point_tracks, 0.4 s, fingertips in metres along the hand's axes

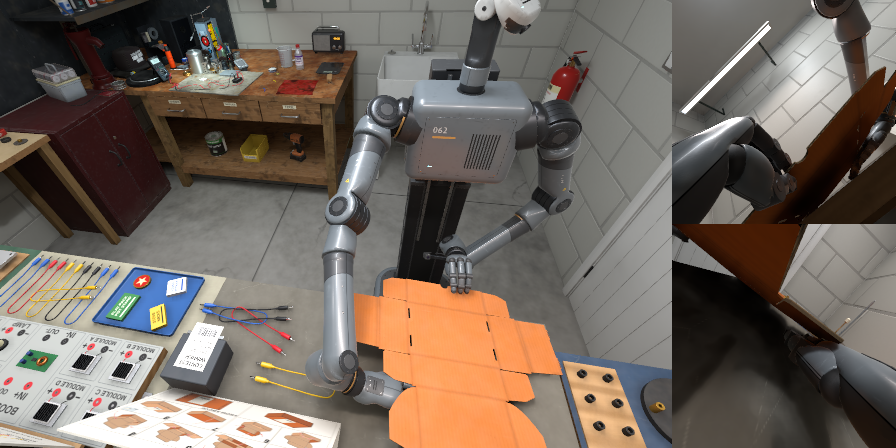R 142 425 775, 34 72 61, 91 -9 -40, 28, tips 58 103 73, 33 142 97, 6 153 101, -22 144 97. L 342 186 915, -14 85 -52, 14 53 83, 0, tips 18 -38 123, 24 -54 125, 6 -50 122, -12 -45 119. Base. Camera 831, -4 -71 -70
0: (381.2, 377.8, 0.702)
1: (384.0, 397.8, 0.785)
2: (403.6, 400.4, 0.765)
3 thumb: (0.058, 0.103, 0.073)
4 index: (0.033, 0.142, 0.097)
5 middle: (0.006, 0.153, 0.101)
6 ring: (-0.022, 0.144, 0.097)
10: (452.7, 250.9, 0.977)
11: (454.3, 289.6, 0.924)
12: (455.5, 287.1, 0.907)
13 thumb: (0.018, -0.038, 0.123)
14 index: (0.024, -0.054, 0.125)
15 middle: (0.006, -0.050, 0.122)
16 ring: (-0.012, -0.045, 0.119)
base: (0.000, 0.000, 0.000)

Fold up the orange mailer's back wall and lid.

0: (381.4, 378.1, 0.702)
1: (384.0, 398.0, 0.784)
2: (403.8, 400.6, 0.765)
10: (449.6, 258.7, 1.011)
11: (451.4, 296.2, 0.954)
12: (452.1, 293.6, 0.938)
13 thumb: (0.022, -0.070, 0.106)
14 index: (0.022, -0.031, 0.114)
15 middle: (0.006, -0.045, 0.119)
16 ring: (-0.012, -0.043, 0.118)
